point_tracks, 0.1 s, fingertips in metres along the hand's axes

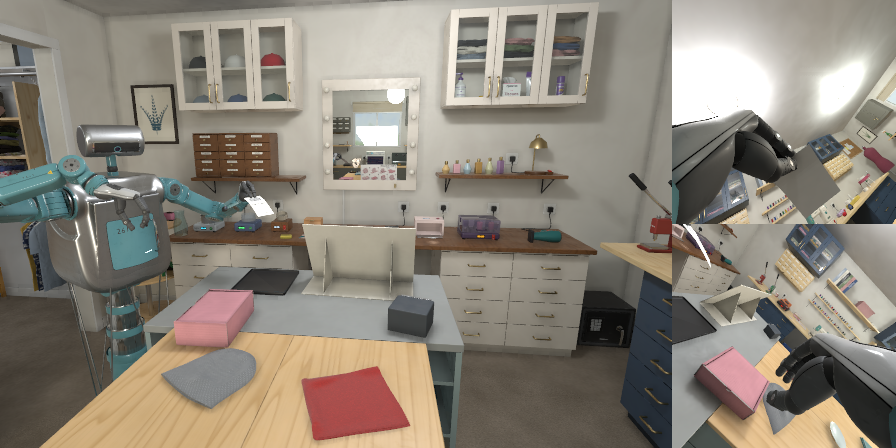R -585 1 1119, 27 94 20, 96 -25 -9, 24, tips 15 27 125, 21 66 125, 4 66 125. L -342 -111 1542, 53 41 -74, -10 90 43, 0, tips 16 -40 124, 22 -51 126, 5 -49 124. Base. Camera 585, -1 -97 -22
0: (120.9, 184.1, 1.094)
1: (129.7, 225.2, 1.121)
2: (143.3, 221.4, 1.117)
3 thumb: (0.015, 0.027, 0.125)
4 index: (0.021, 0.066, 0.125)
5 middle: (0.004, 0.066, 0.125)
10: (240.7, 185.6, 1.631)
11: (250.9, 198.0, 1.546)
12: (250.9, 193.4, 1.537)
13 thumb: (0.016, -0.040, 0.124)
14 index: (0.022, -0.051, 0.126)
15 middle: (0.005, -0.049, 0.124)
base: (0.000, 0.000, 0.000)

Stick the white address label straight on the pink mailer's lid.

0: (121.0, 184.4, 1.093)
1: (129.8, 225.4, 1.120)
2: (143.4, 221.7, 1.116)
4 index: (0.021, 0.066, 0.126)
10: (240.8, 185.7, 1.629)
11: (251.0, 198.1, 1.545)
12: (251.0, 193.5, 1.536)
13 thumb: (0.018, -0.056, 0.117)
14 index: (0.020, -0.042, 0.122)
15 middle: (0.004, -0.042, 0.120)
base: (0.021, -0.061, 0.053)
